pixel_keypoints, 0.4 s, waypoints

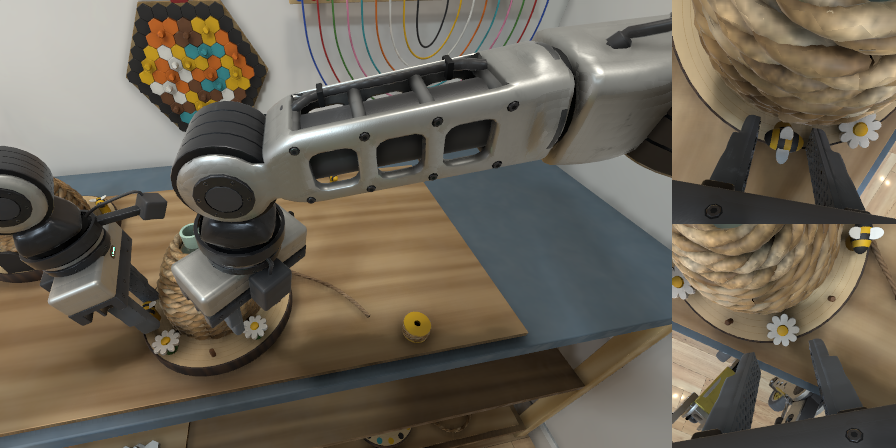R -95 97 359, -13 66 74, 66 -50 56, 40. L -252 113 416, 16 68 71, 40 61 -68, 38. Base. Head 10 42. Camera 420, 0 -74 -67

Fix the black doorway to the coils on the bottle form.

R408530500396650500437599500 L223509428297632440298579446 B500500500
